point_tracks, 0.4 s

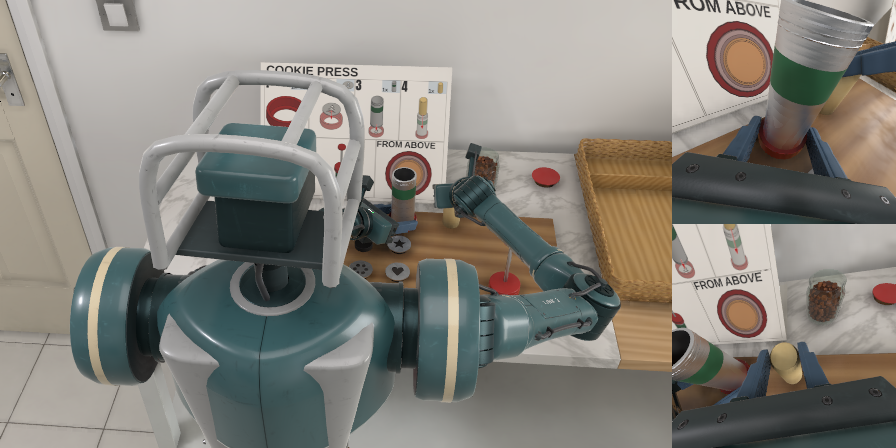R 247 -66 1591, -3 -8 100, 100 -8 3, 36. L 139 -15 1638, 70 -8 71, 64 51 -58, 59. Base. Camera 1133, -2 -74 -68
0: (464.3, 193.7, 1.471)
1: (439.4, 192.6, 1.590)
2: (466.1, 190.5, 1.592)
10: (361.4, 220.7, 1.553)
11: (412.1, 225.5, 1.615)
12: (386.8, 207.1, 1.661)
base: (0.000, 0.000, 0.000)

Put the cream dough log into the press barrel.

0: (464.7, 191.6, 1.467)
1: (440.7, 190.6, 1.586)
2: (465.7, 188.6, 1.587)
10: (361.4, 220.7, 1.553)
11: (410.4, 224.3, 1.618)
12: (388.4, 208.3, 1.658)
